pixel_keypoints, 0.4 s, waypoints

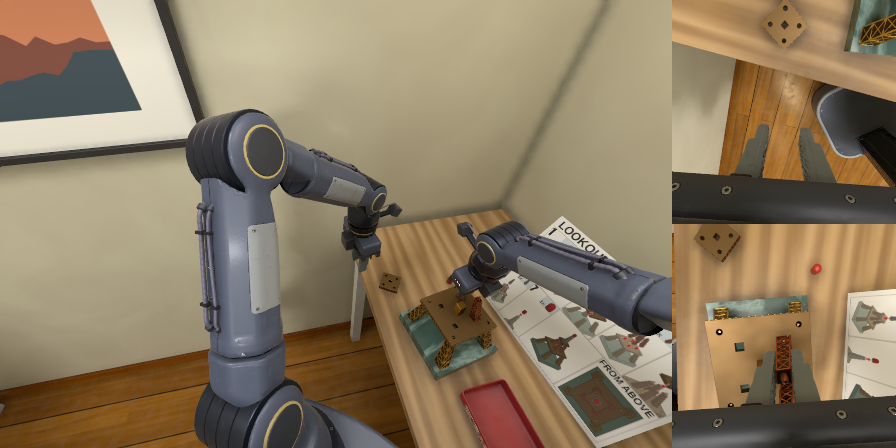R 307 155 714, 7 54 84, 92 -36 15, 14. L 59 96 778, 0 71 71, 37 66 -66, 30. Base. Camera 800, 0 -71 -71

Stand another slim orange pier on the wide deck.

R645568505624601505632597502 L525506500
